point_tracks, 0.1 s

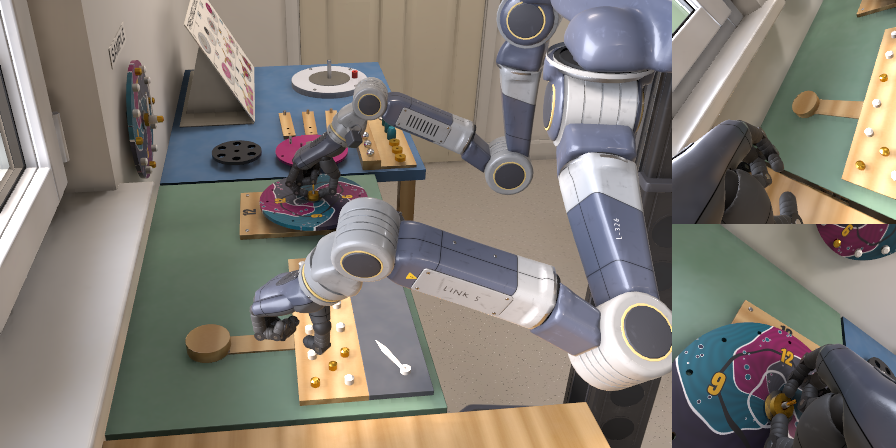R -46 -55 1491, 2 85 52, -100 -2 6, 9, tips 18 29 107, 18 63 108, 7 43 68, -9 40 61, -20 39 55. L -51 153 937, 1 85 52, 82 29 -49, 12, tips 17 -28 107, 18 -66 108, 6 -43 74, -10 -40 66, -22 -39 60. Base. Camera 760, -1 -85 -52
0: (310.5, 142.1, 1.428)
1: (319.5, 196.0, 1.490)
2: (305.3, 195.8, 1.492)
3: (0.018, 0.029, 0.107)
4: (0.018, 0.063, 0.108)
5: (0.007, 0.043, 0.068)
6: (-0.009, 0.040, 0.061)
7: (-0.020, 0.039, 0.055)
10: (291.0, 265.7, 0.874)
11: (305.1, 347.6, 0.929)
12: (285.2, 338.3, 0.945)
13: (0.017, -0.028, 0.107)
14: (0.018, -0.066, 0.108)
15: (0.006, -0.043, 0.074)
16: (-0.010, -0.040, 0.066)
17: (-0.022, -0.039, 0.060)
base: (0.000, 0.000, 0.000)

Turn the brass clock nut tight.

0: (310.8, 142.2, 1.428)
1: (316.8, 197.1, 1.486)
2: (308.3, 194.8, 1.494)
3: (0.019, 0.036, 0.103)
4: (0.020, 0.054, 0.104)
5: (0.007, 0.043, 0.065)
6: (-0.010, 0.040, 0.058)
7: (-0.020, 0.039, 0.053)
10: (290.9, 265.7, 0.874)
11: (304.9, 347.6, 0.929)
12: (285.0, 338.4, 0.945)
14: (0.018, -0.065, 0.108)
17: (-0.021, -0.039, 0.060)
